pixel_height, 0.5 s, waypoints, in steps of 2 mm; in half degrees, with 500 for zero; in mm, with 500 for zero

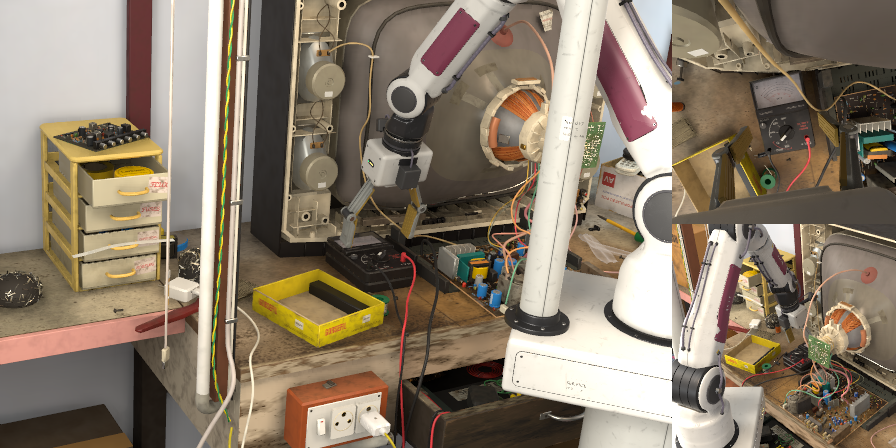R 125 715 1775, -12 97 21, 88 0 48, 110. Camera 1556, 3 37 93, 100 -7 0

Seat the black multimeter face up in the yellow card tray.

R366242406500500500499
